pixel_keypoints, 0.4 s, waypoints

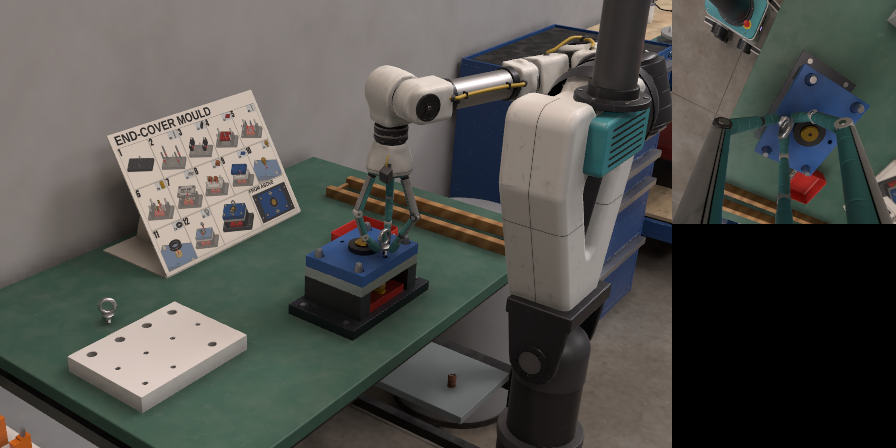R 91 38 1707, -2 91 42, -79 -27 54, 17, tips 0 -14 199, 15 8 199, -12 7 199. Base. Camera 1735, 3 -91 -42

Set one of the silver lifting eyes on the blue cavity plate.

R551444502554536504543532499t500506498i492495497m507495497 B500500500
